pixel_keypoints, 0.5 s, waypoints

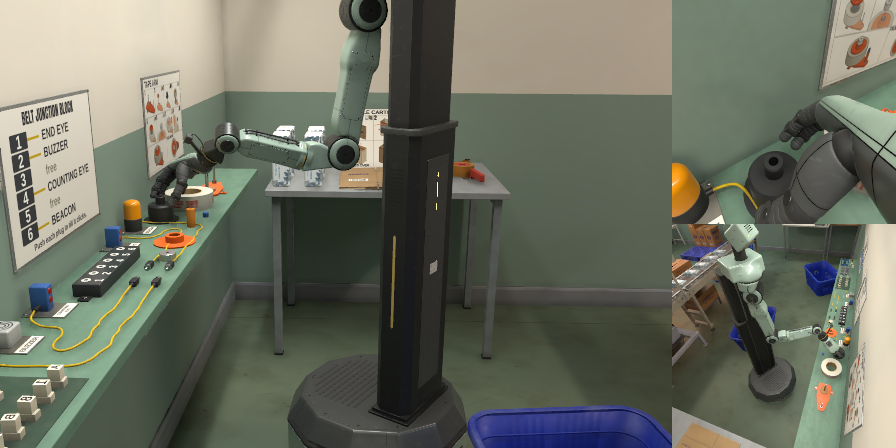R -500 -76 1936, -46 88 -10, -59 -22 77, 88, tips 19 3 148, 31 110 150, 8 110 150, -13 49 80. Base. Camera 533, 1 -96 -28

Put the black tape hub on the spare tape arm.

R347422501334479504321470499t500507501i500495500m500494500r500500500 B500500500
